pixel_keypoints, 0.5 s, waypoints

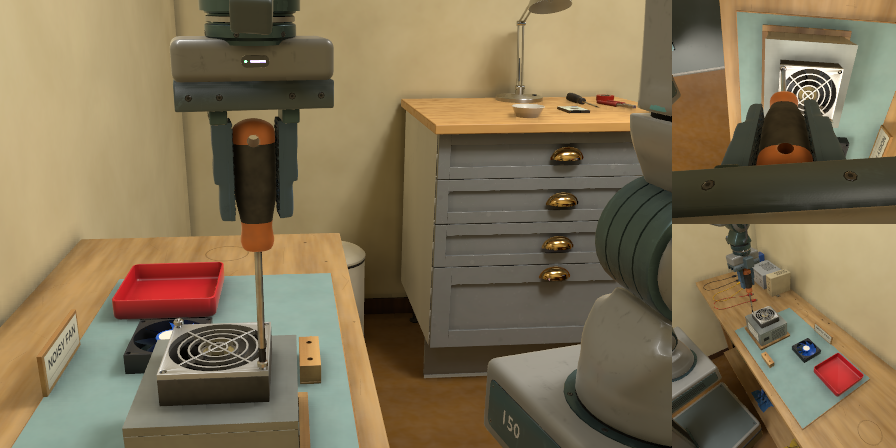R -61 -17 502, -1 95 33, -97 7 -21, 32. Camera 408, 0 -95 -30

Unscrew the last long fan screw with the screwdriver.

R422225511434454534417477478
